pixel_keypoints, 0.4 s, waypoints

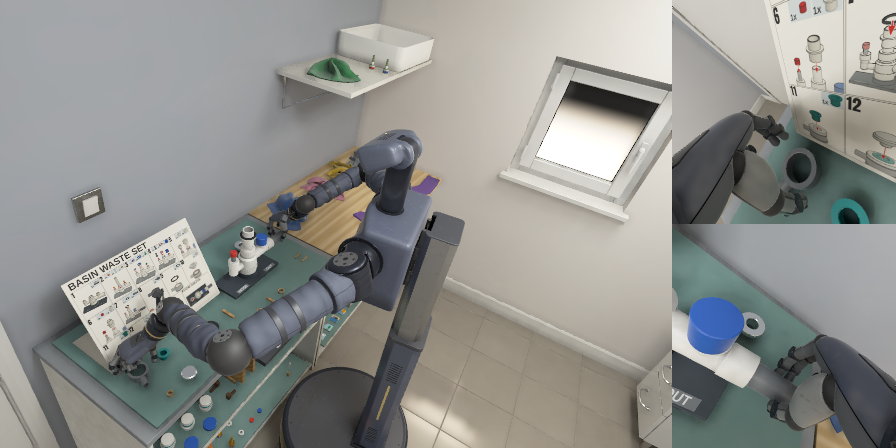R -238 49 1679, -16 82 56, -83 -41 37, 26, tips 15 25 125, 25 66 126, 6 66 125, -10 43 56, -22 42 51. L -562 396 1171, -14 81 57, 87 -17 45, 71, tips 15 -4 124, 24 -90 126, 7 -90 125, -10 -41 66, -21 -39 60. Base. Camera 1131, 14 -81 -57

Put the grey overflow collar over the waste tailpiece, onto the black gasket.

R440483491440522493434517489t502516496i498491497m499493497r500500500l501500501 L297677516318710513287724517t500492500i500503500m500505500r500500499l500500499 B500500500
